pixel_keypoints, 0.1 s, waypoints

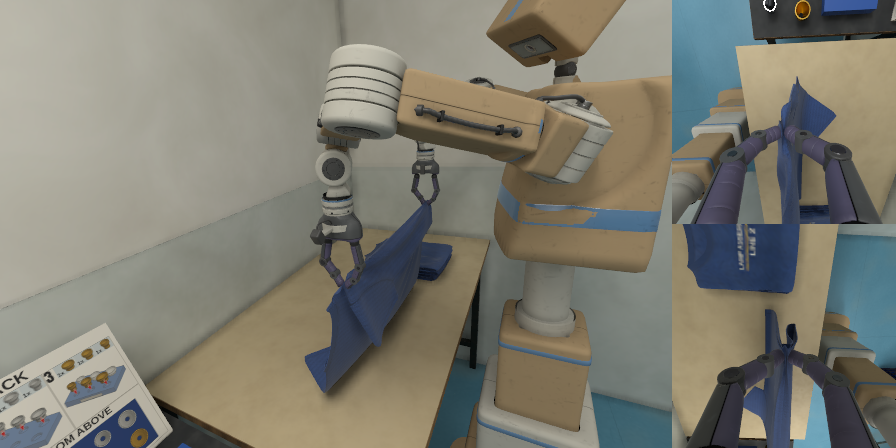R 317 -81 1220, 8 95 31, 88 8 -48, 1, tips 0 -7 146, 0 11 147. L 16 116 706, 8 94 32, -87 -9 48, 1, tips 0 9 146, 0 -9 147. Base. Camera 692, -9 -95 -31

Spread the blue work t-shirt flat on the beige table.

R593398483592450481595451485t500524486i500466479 L509476469510561468518562472t500476486i500533478 B500500500
